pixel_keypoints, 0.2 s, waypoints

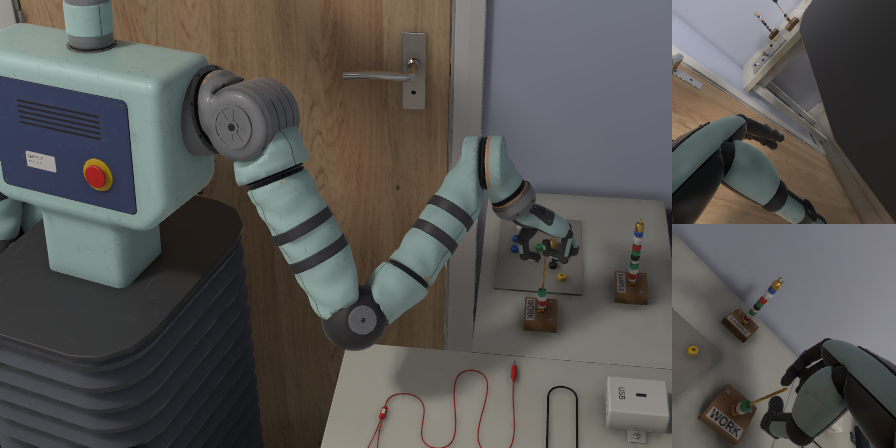R 315 60 1629, 4 82 57, 97 9 -21, 8, tips 15 24 91, 15 52 91, 6 37 56. L -287 -61 1897, 4 82 57, -100 3 2, 81, tips 13 10 103, 18 -89 104, 3 -90 105. Base. Camera 1102, -4 -82 -57

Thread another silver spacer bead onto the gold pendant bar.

R714459500698557500719560500t499499500i499503500m500499504 L327357500307448500364445500t500500500 B500500500
